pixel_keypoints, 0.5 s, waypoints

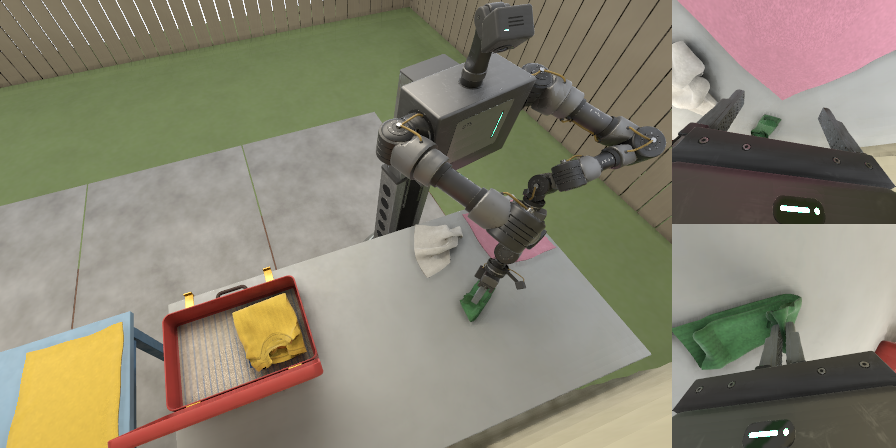R 480 257 1137, -30 84 46, -53 26 -81, 7. L 653 34 1219, -17 80 58, 86 41 -32, 104. Base. Camera 1146, -3 -57 -82

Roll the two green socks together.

R657564515641599524638610500 B500500500
